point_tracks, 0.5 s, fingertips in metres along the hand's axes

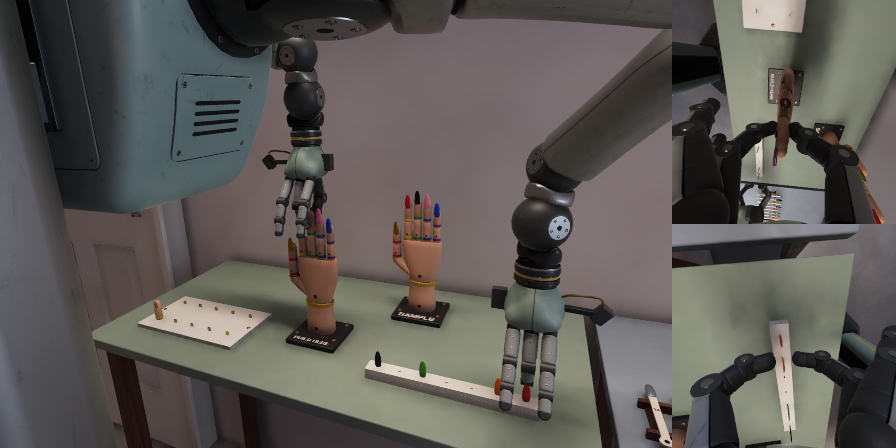R 287 227 635, 1 98 20, -44 19 -88, 16, tips 0 -18 129, 23 103 129, 0 16 131, -23 102 129. L -51 -7 842, 3 97 23, 44 -22 87, 8, tips 0 12 142, 23 -78 145, 0 -13 144, -23 -78 145. Base. Camera 473, -5 -96 -27
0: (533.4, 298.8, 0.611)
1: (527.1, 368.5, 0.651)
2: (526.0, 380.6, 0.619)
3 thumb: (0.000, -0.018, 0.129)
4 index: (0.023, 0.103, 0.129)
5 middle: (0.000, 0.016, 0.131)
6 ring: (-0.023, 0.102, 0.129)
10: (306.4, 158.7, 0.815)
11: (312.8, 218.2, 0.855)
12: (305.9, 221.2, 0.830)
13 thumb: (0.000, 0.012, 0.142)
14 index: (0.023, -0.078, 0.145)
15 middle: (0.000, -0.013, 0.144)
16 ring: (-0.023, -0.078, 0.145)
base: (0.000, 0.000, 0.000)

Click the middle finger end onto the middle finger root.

0: (533.6, 298.6, 0.612)
1: (527.3, 368.2, 0.652)
2: (526.2, 380.3, 0.620)
6 ring: (-0.023, 0.102, 0.130)
10: (306.3, 156.7, 0.813)
11: (311.6, 216.8, 0.849)
12: (306.6, 218.9, 0.832)
13 thumb: (0.000, -0.018, 0.124)
14 index: (0.023, -0.077, 0.146)
15 middle: (0.000, 0.033, 0.110)
16 ring: (-0.023, -0.077, 0.145)
